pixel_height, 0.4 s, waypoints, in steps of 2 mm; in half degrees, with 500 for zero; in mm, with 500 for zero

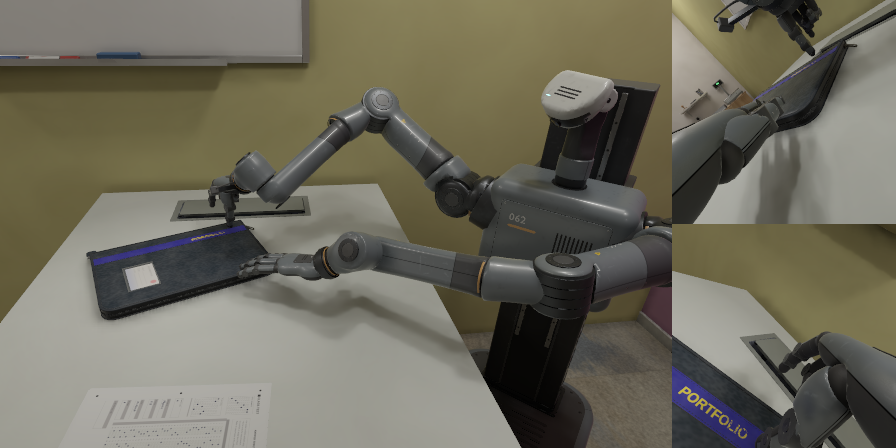R -284 528 1053, -19 96 18, -54 -26 80, 49, tips 17 3 124, 28 92 126, 6 44 75, -13 40 67. L -99 598 803, -31 94 9, 89 33 -31, 28, tips 58 -103 74, 33 -142 96, 6 -153 101, -22 -144 97. Camera 1349, 1 47 88, 100 -2 0

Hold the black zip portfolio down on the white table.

R238205413473517506474t500519499i498482499m500500500r500500500 L284290371499499500501t500500500i500500500m500500500r500500500
